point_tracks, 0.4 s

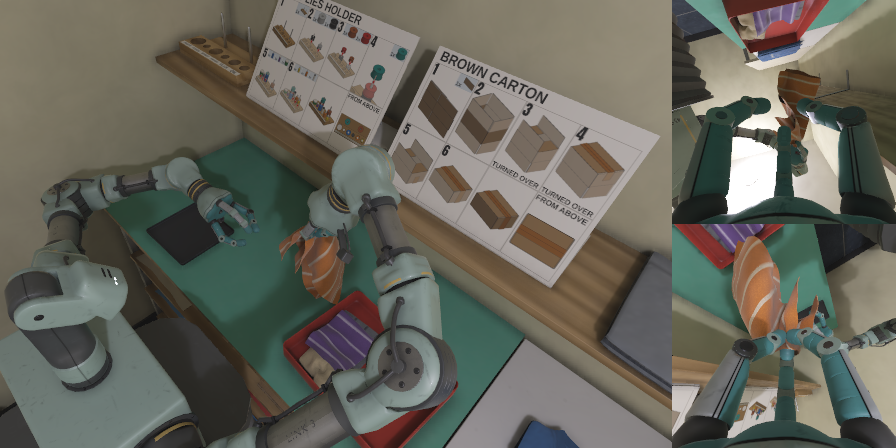R -37 12 845, -33 37 87, -89 -44 -15, 2, tips 0 -5 148, 8 6 147, -8 9 148. L -218 21 1069, 76 63 -17, 50 -39 77, 35, tips 0 26 146, 22 -13 147, -22 -13 147. Base. Camera 1043, 6 -70 -71
0: (336.3, 204.3, 0.741)
1: (320.8, 231.8, 0.847)
2: (310.8, 226.9, 0.844)
3: (0.000, -0.005, 0.148)
4: (0.008, 0.006, 0.147)
5: (-0.008, 0.009, 0.148)
10: (212.2, 201.5, 1.090)
11: (253.9, 227.1, 1.091)
12: (239.1, 236.2, 1.048)
13: (0.000, 0.026, 0.146)
14: (0.022, -0.013, 0.147)
15: (-0.022, -0.013, 0.147)
base: (0.000, 0.000, 0.000)

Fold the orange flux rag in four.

0: (335.9, 206.5, 0.744)
1: (326.0, 239.6, 0.849)
2: (303.4, 219.7, 0.847)
3: (0.000, 0.025, 0.126)
4: (-0.024, -0.014, 0.118)
5: (0.026, -0.015, 0.117)
10: (212.2, 201.4, 1.090)
11: (253.9, 227.0, 1.090)
12: (239.2, 236.1, 1.048)
14: (0.023, -0.013, 0.147)
